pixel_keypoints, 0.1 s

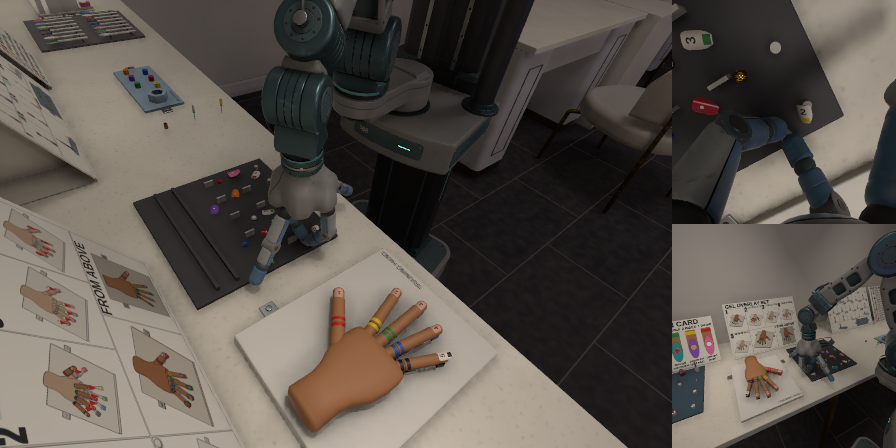R -51 18 661, -2 65 76, 81 46 -37, 1, tips 0 -10 158, 121 0 141, 0 11 158, -122 0 140. Base. Camera 510, 9 -71 -70

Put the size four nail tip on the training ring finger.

R467438497466509496474516499t500503499i497500502m500496498r503500502 B500500500
